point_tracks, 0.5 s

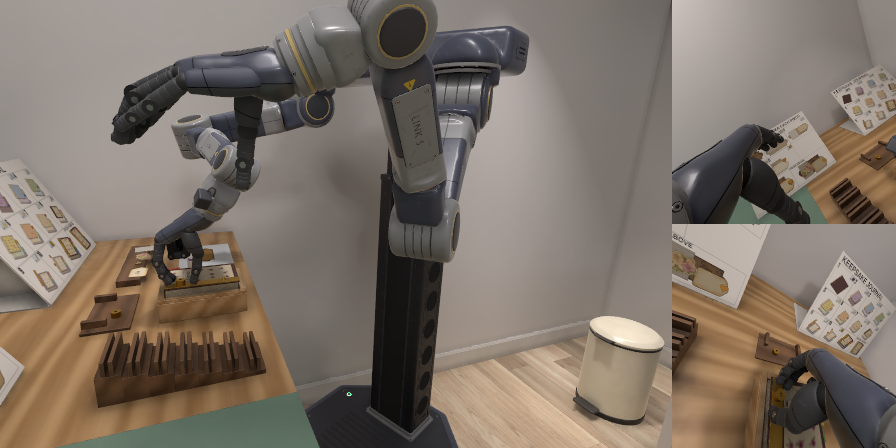R -299 101 727, -2 97 24, -100 -2 1, 30, tips 16 22 125, 24 67 126, 6 67 126, -10 40 66, -21 39 60. L -152 -73 397, -48 79 38, 87 40 27, 96, tips 15 12 123, 21 -106 124, 4 -106 125, -13 -107 122, -28 -104 102. Base. Camera 371, 2 -97 -25
0: (174.0, 214.8, 0.698)
1: (192.3, 276.0, 0.727)
2: (166.6, 275.4, 0.728)
3: (0.016, 0.022, 0.125)
4: (0.024, 0.067, 0.126)
5: (0.006, 0.067, 0.126)
6: (-0.010, 0.040, 0.066)
7: (-0.021, 0.039, 0.060)
10: (233.8, 42.6, 0.351)
11: (242.5, 177.7, 0.413)
12: (134.1, 127.7, 0.381)
13: (0.015, 0.012, 0.123)
14: (0.021, -0.106, 0.124)
15: (0.004, -0.106, 0.125)
16: (-0.013, -0.107, 0.122)
17: (-0.028, -0.104, 0.102)
base: (0.000, 0.000, 0.000)

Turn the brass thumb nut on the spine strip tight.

0: (173.2, 214.3, 0.698)
1: (189.3, 271.5, 0.746)
2: (168.0, 278.6, 0.710)
3: (0.015, 0.027, 0.124)
4: (0.024, 0.066, 0.126)
7: (-0.021, 0.039, 0.059)
10: (233.8, 42.3, 0.352)
11: (242.5, 177.0, 0.414)
12: (134.4, 127.2, 0.382)
